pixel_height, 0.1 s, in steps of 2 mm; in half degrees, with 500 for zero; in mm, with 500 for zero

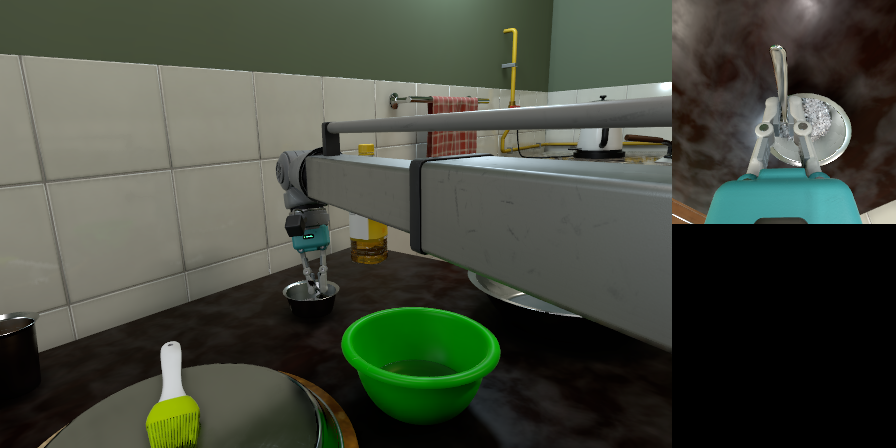R -42 255 666, 9 96 -27, -99 12 8, 5. Camera 1076, -1 22 98, 100 5 0

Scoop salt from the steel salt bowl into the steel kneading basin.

R320286410503482500495
